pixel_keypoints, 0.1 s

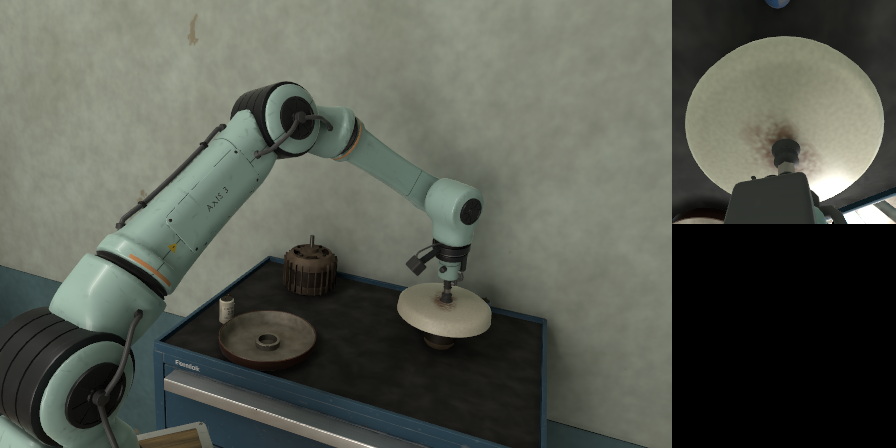R 213 147 1048, 0 91 41, 77 26 -58, 40. Camera 567, 8 -94 -34

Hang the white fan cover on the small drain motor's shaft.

R614523498
